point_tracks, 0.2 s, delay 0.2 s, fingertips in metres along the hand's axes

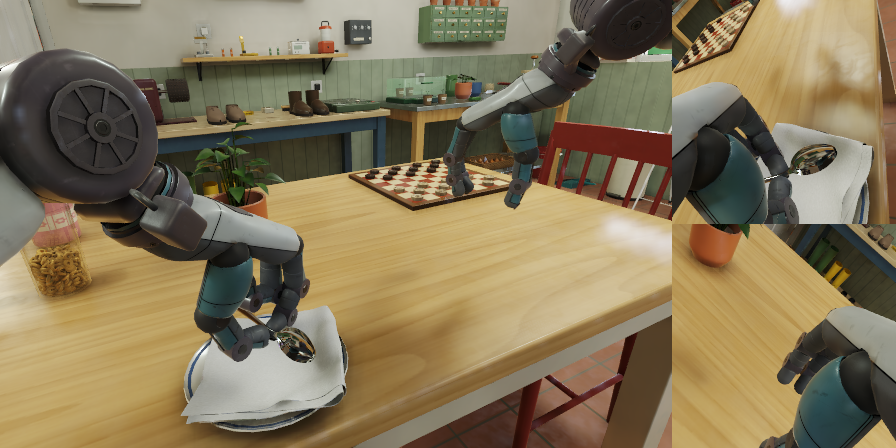R 222 -52 563, 4 92 39, -64 -28 72, 60, tips 21 18 154, 30 98 155, 6 98 155. L -70 115 383, 5 92 39, -55 35 -76, 0, tips 24 -47 132, 28 -65 135, 9 -55 81. Camera 302, -4 -92 -38
0: (495.2, 103.0, 0.517)
1: (511.5, 193.7, 0.535)
2: (461.3, 182.4, 0.592)
3 thumb: (0.021, 0.018, 0.154)
4 index: (0.030, 0.098, 0.155)
5 middle: (0.006, 0.098, 0.155)
10: (249.1, 228.7, 0.336)
11: (258.0, 343.9, 0.375)
12: (271.8, 332.4, 0.390)
13 thumb: (0.024, -0.047, 0.132)
14 index: (0.028, -0.065, 0.135)
15 middle: (0.009, -0.055, 0.081)

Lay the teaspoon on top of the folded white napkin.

0: (495.0, 103.2, 0.517)
1: (511.3, 193.9, 0.535)
2: (461.1, 182.5, 0.592)
5 middle: (0.006, 0.099, 0.154)
10: (254.6, 256.3, 0.345)
11: (262.8, 365.9, 0.385)
12: (276.1, 353.8, 0.400)
13 thumb: (0.024, -0.049, 0.132)
14 index: (0.029, -0.063, 0.134)
